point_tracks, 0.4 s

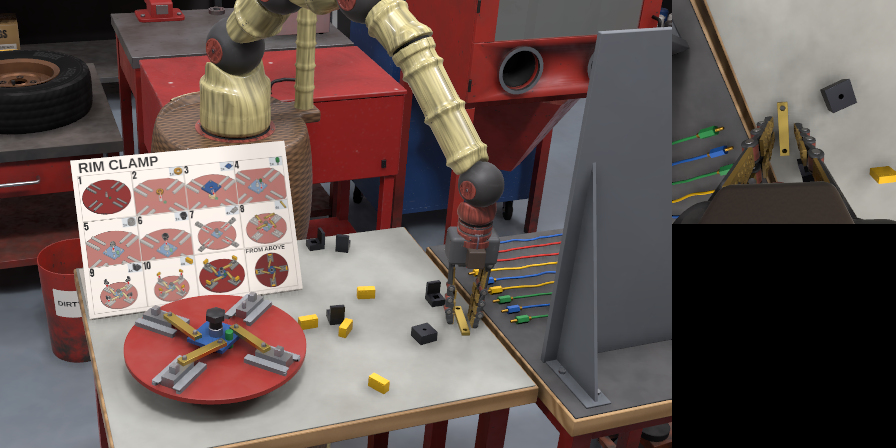R 243 172 1873, -6 88 48, -99 -1 -10, 32. Base. Camera 1041, 4 -88 -47
0: (469.1, 258.7, 1.816)
1: (474.5, 312.2, 1.876)
2: (447.9, 312.1, 1.870)
base: (0.000, 0.000, 0.000)

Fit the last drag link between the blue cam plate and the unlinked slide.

0: (469.1, 258.7, 1.816)
1: (468.2, 312.2, 1.874)
2: (454.2, 312.2, 1.871)
